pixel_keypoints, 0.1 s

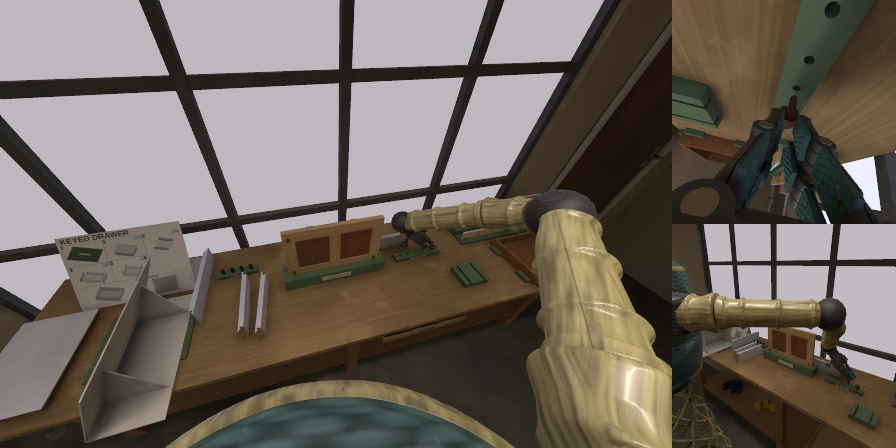R 430 87 1070, 68 42 61, -24 -65 72, 13. Base. Head -5 41. Camera 1673, 0 -76 -66

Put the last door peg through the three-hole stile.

R578508465588526478587522467 B500500500 E499500
